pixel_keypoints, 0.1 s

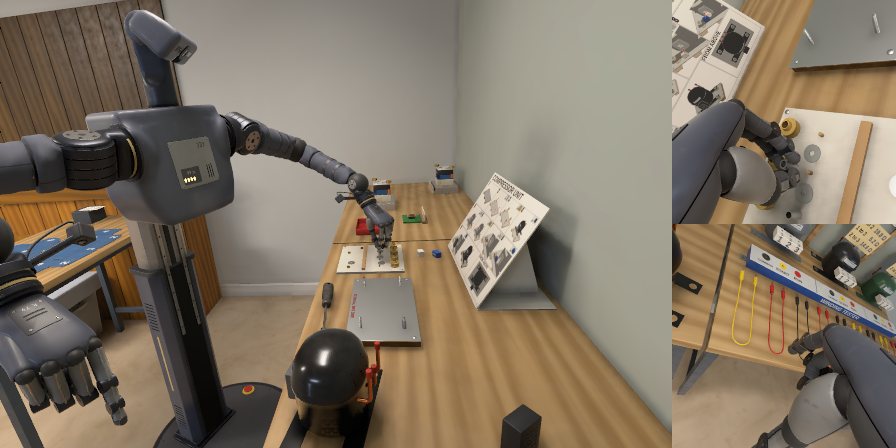R -291 207 430, 9 94 32, 88 8 -48, 72, tips 15 -12 123, 15 105 124, 6 43 74, -10 40 66, -22 39 60. L 145 71 1232, 8 94 32, -61 -21 76, 2, tips 15 -38 124, 23 -54 125, 6 -56 125, -10 -41 60, -22 -40 55. Base. Camera 538, -8 -94 -32

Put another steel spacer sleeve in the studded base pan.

R221628500235743497276777502t500500500i500500500m500500500r500500501l500500500 L540479495540529492543531498t501497499i499502499m500501499r500500500l500500499 B500500500
